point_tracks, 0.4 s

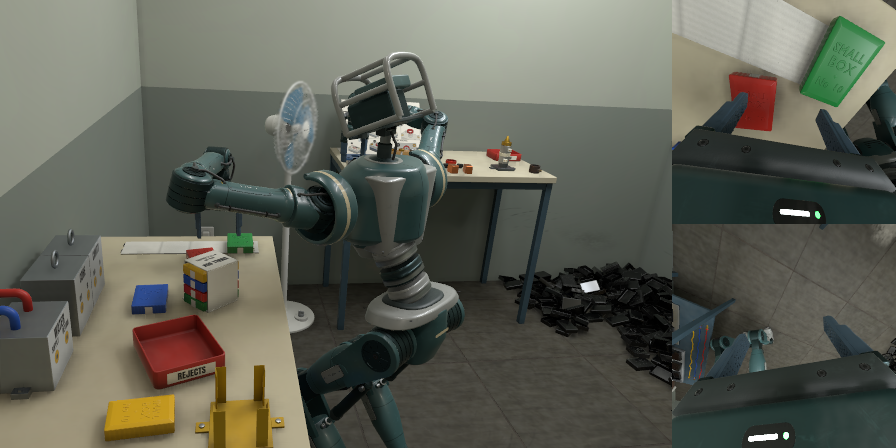R 65 -251 2081, -7 94 34, 65 -22 73, 104. L -323 23 1536, -5 94 34, 95 -6 32, 96. Base. Camera 641, 6 -94 -34
0: (355.1, 123.9, 2.040)
1: (341.8, 158.0, 2.035)
2: (362.5, 153.8, 2.126)
10: (217.2, 189.5, 1.495)
11: (239.0, 229.9, 1.554)
12: (196.4, 232.6, 1.517)
base: (0.000, 0.000, 0.000)

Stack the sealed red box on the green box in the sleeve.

0: (355.1, 123.9, 2.039)
1: (341.8, 158.0, 2.035)
2: (362.6, 153.8, 2.125)
10: (201.6, 201.0, 1.451)
11: (225.1, 241.2, 1.515)
12: (180.0, 246.0, 1.468)
